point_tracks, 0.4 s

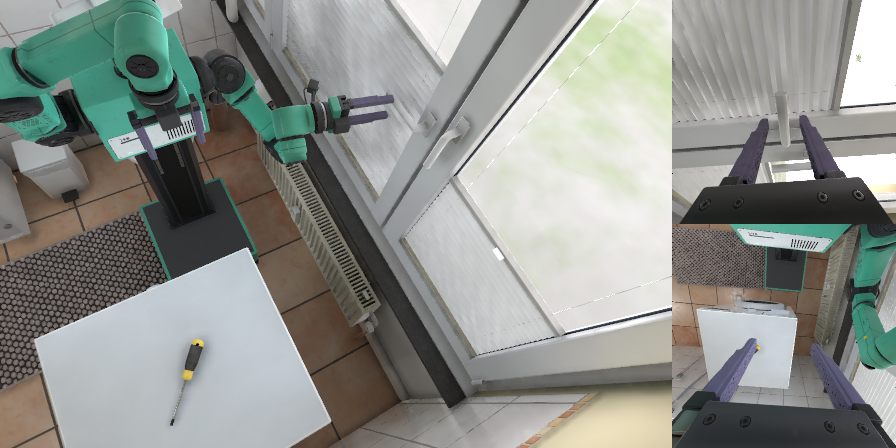R -297 -149 770, -14 39 91, 87 -39 31, 80. L 113 -269 952, 95 -21 24, 14 -40 -91, 45. Camera 2043, 14 -40 -91
0: (160.3, 100.8, 0.661)
1: (148.8, 152.4, 0.755)
2: (201.7, 134.8, 0.786)
10: (334.7, 114.0, 0.923)
11: (387.7, 97.0, 0.922)
12: (380.7, 115.5, 0.981)

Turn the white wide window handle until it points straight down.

0: (160.9, 100.7, 0.662)
1: (149.4, 152.3, 0.755)
2: (202.2, 134.7, 0.786)
10: (351.5, 112.0, 0.933)
11: (403.9, 95.2, 0.932)
12: (396.0, 113.6, 0.991)
